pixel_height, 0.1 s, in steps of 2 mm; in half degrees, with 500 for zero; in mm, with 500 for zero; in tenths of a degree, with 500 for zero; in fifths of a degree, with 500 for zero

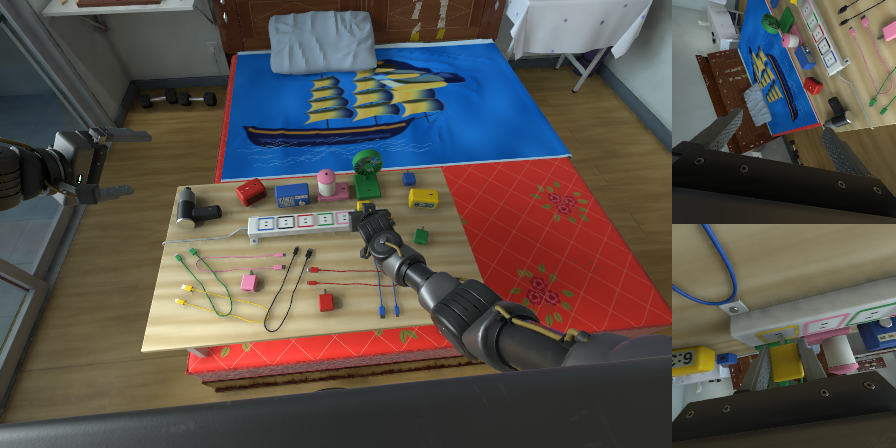R 84 797 568, -7 66 75, -100 0 -9, 37. L -374 440 422, 37 62 69, -52 76 -39, 110. Base. Head -5 57. Camera 1613, 0 83 55, 100 0 0

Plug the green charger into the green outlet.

R363213403498500500489 L134162586500500500500 B500500500
